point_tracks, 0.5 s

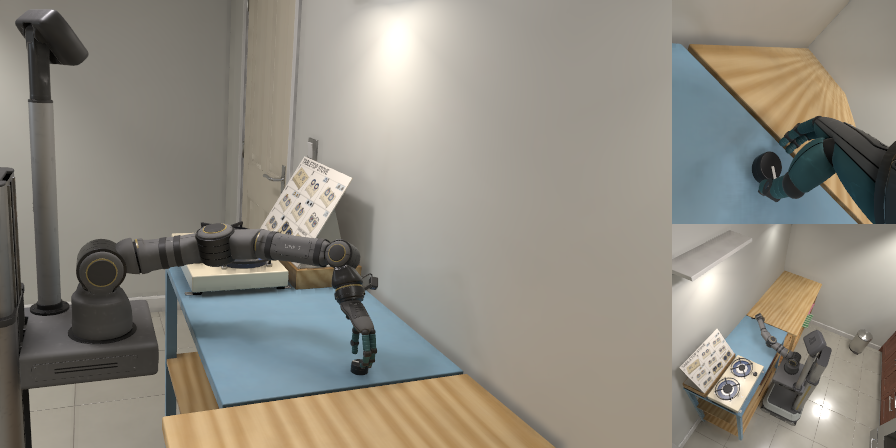R 53 278 1273, -7 97 24, 37 25 -90, 50, tips 12 8 105, 18 71 105, 3 70 105. Base. Camera 605, 7 -97 -24
0: (364.6, 301.4, 1.244)
1: (353.6, 347.5, 1.304)
2: (367.0, 362.2, 1.241)
3: (0.012, 0.008, 0.105)
4: (0.018, 0.071, 0.105)
5: (0.003, 0.070, 0.105)
base: (0.000, 0.000, 0.000)

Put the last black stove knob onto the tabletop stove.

0: (364.0, 309.7, 1.250)
1: (353.3, 355.5, 1.309)
2: (366.0, 369.8, 1.249)
3: (0.013, 0.009, 0.105)
4: (0.018, 0.069, 0.105)
5: (0.003, 0.069, 0.105)
